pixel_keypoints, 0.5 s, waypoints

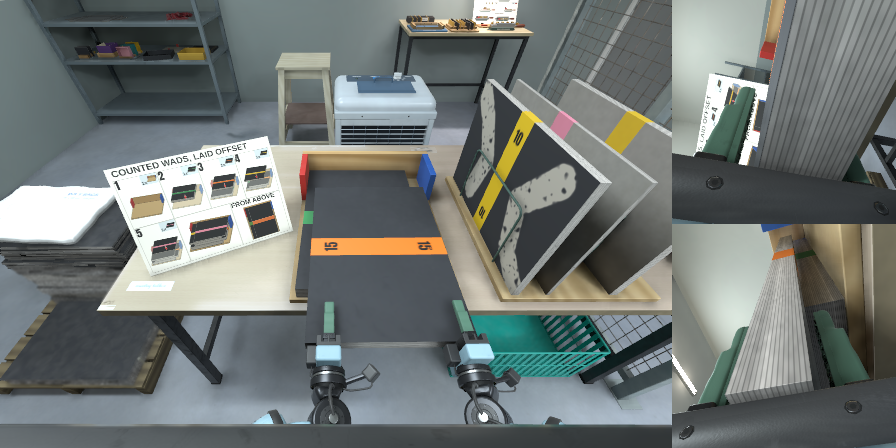R 269 199 651, -1 -72 70, -1 70 72, 45. L -15 202 649, 0 -71 71, 0 71 71, 44. Base. Head 0 45. Camera 675, 0 -71 -70

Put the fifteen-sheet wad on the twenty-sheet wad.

R633713502621618500611641506 L491717502493644505491620498 B500500500 E499500
